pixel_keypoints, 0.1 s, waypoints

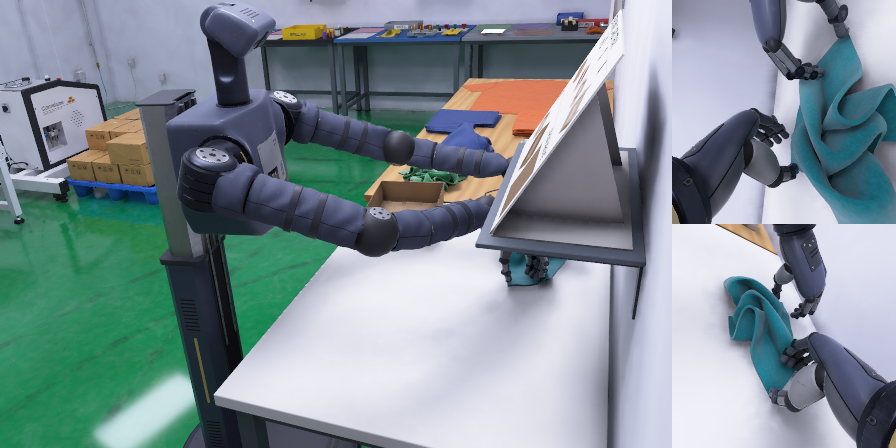R 437 119 1441, 9 90 43, 93 -24 29, 42, tips 15 18 124, 21 75 125, 4 75 125, -12 76 122, -27 78 109. L 561 59 1528, 47 78 41, -22 -35 91, 42, tips 15 -19 124, 21 -76 126, 4 -75 125, -13 -76 121, -28 -78 109. Base. Camera 1575, -8 -90 -42

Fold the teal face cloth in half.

R683511503671582503690573502t500501500i500500500m500500500r500501500l500501500 L702488504710535506725551502t500500500i500500500m500500500l500500500 B501500500
